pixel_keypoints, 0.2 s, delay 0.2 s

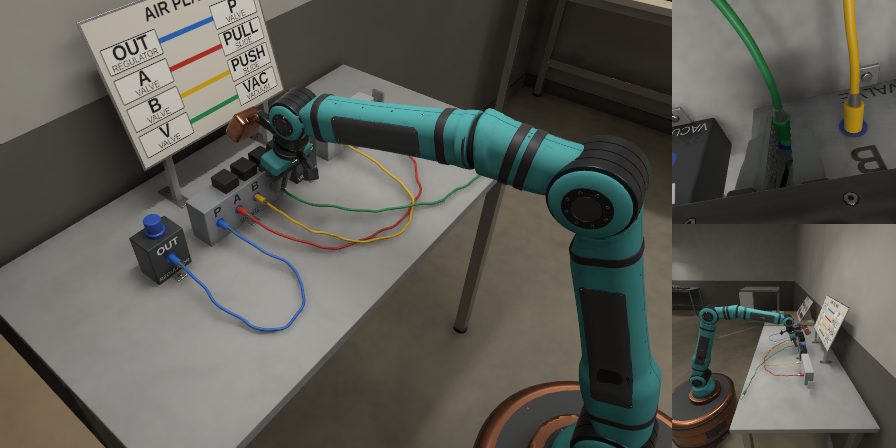R -128 -88 1223, -23 56 80, -63 54 -56, 12. Camera 1697, -1 -72 -69

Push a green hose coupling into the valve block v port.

R451389500452432505435450495
